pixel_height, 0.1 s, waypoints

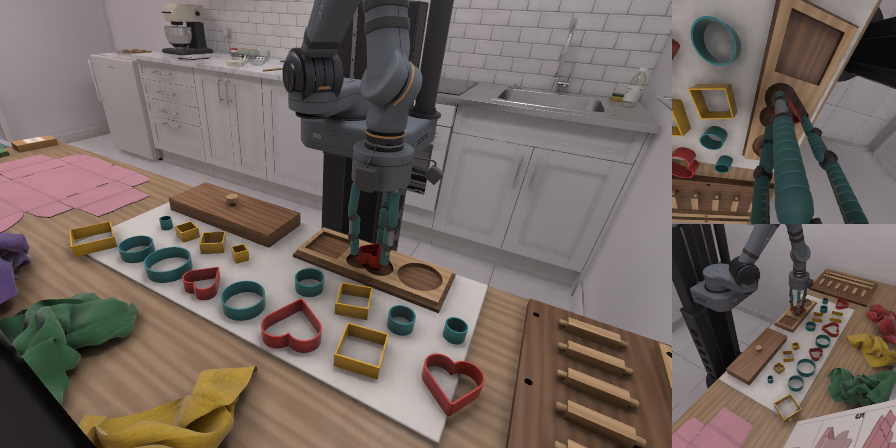R 88 383 574, 1 100 -2, -52 2 86, 55. Camera 437, 2 50 86, 100 -4 0

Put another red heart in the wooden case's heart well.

R372250047500499500495
